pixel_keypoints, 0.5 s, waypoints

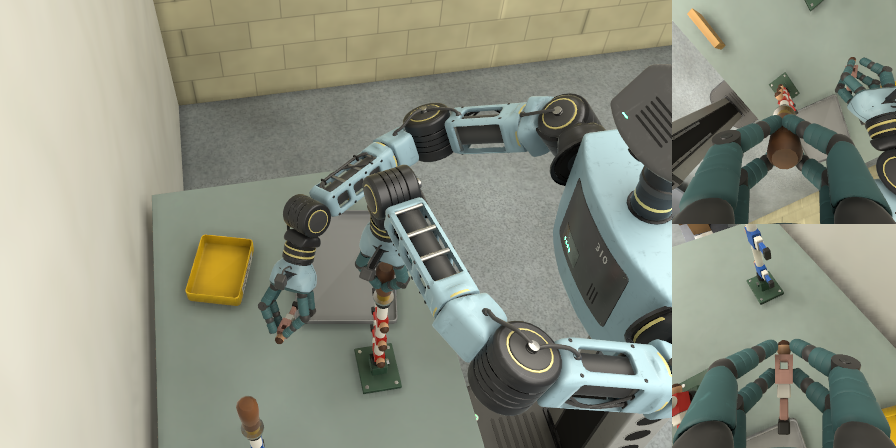R -99 193 1416, -21 95 25, -94 -27 21, 11, tips 18 -14 130, 19 14 131, -19 14 131, -19 -14 131. L 83 87 1253, 1 60 80, -89 -35 28, 0, tips 21 6 128, 19 -9 130, -19 -6 129, -19 8 129. Base. Camera 1403, -1 -60 -80

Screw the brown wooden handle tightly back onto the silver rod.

R459562500456655500439645501t500500500i500500500m500469482r500533480 L550510499548567501547582496t498486493i500529482m500524485r500474484 B500500500
